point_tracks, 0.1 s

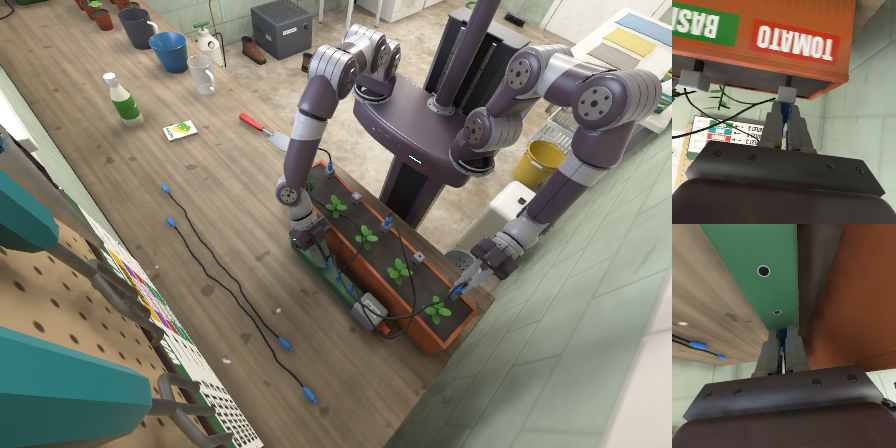R -33 99 835, 35 81 47, 71 -55 44, 12. L 301 149 724, -69 71 13, 63 68 -37, 12. Base. Camera 1700, 10 -53 -84
0: (305.6, 223.6, 0.779)
1: (318.6, 262.7, 0.828)
2: (327.0, 255.6, 0.842)
10: (499.8, 250.4, 0.709)
11: (466.7, 290.7, 0.718)
12: (456.2, 280.5, 0.730)
base: (0.000, 0.000, 0.000)

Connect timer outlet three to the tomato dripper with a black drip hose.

0: (306.1, 225.0, 0.783)
1: (320.2, 262.2, 0.837)
2: (325.4, 257.8, 0.846)
10: (498.5, 251.3, 0.711)
11: (463.3, 289.4, 0.725)
12: (456.7, 282.9, 0.733)
